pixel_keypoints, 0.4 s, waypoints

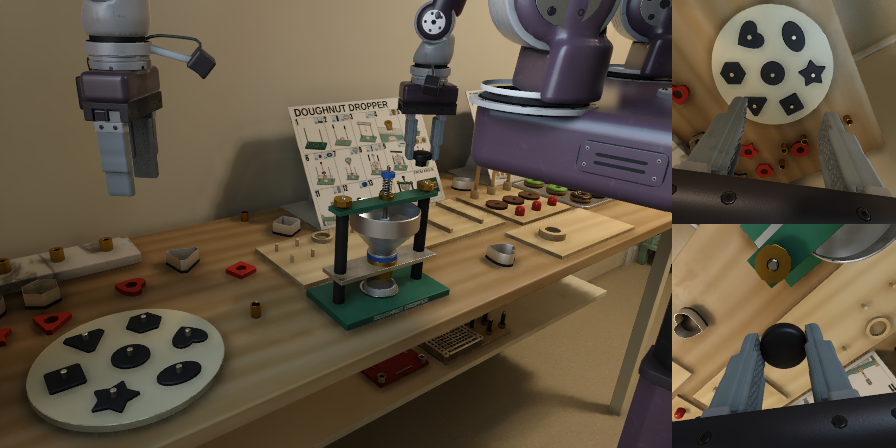R 158 -132 945, -3 92 40, -100 -1 -7, 36. L -239 -57 611, -3 92 38, -6 38 -92, 60. Base. Camera 480, 3 -92 -38

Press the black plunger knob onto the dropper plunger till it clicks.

R568265400574375410549377398 L286271500 B500500500
